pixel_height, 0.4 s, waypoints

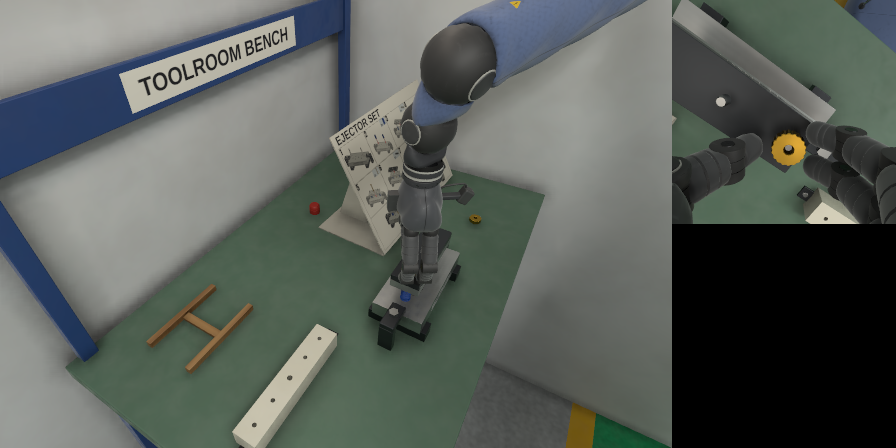R 128 508 516, 1 100 -1, 1 -1 -100, 34, tips 0 -29 176, 15 27 178, -15 28 178. Base. Camera 655, -1 63 78, 100 1 0

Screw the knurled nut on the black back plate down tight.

R408261147499412501499t500500500i500500500m500500500 B500500500
